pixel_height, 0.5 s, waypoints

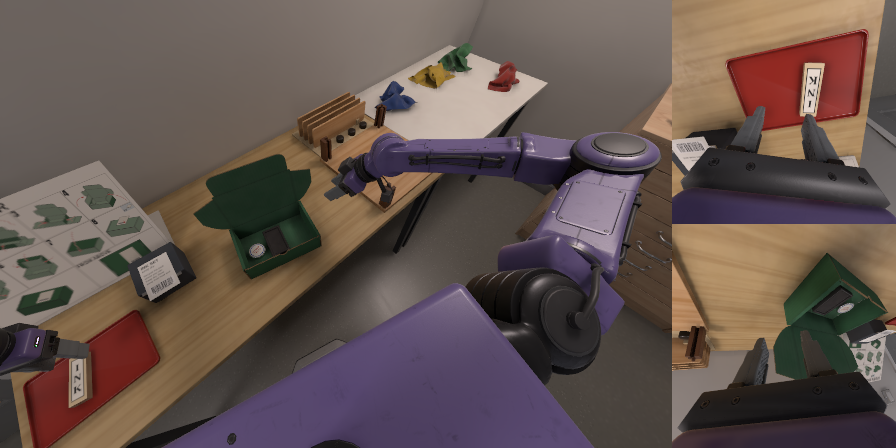R -6 526 452, -61 77 20, -35 -3 -94, 46. L -567 575 35, 1 100 0, -94 1 -35, 53. Base. Camera 694, 0 84 53, 100 0 0

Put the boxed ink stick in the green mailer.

R333188168 L058377067500481500500 B500500500
